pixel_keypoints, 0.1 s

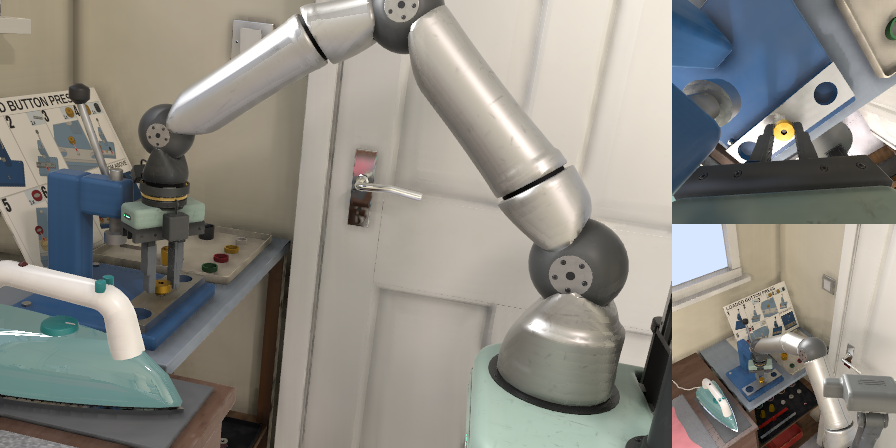R -259 85 1015, -10 96 27, 73 -11 67, 28. Base. Camera 445, 11 -96 -28

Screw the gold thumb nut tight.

R329468501307590493343577508 B500500500
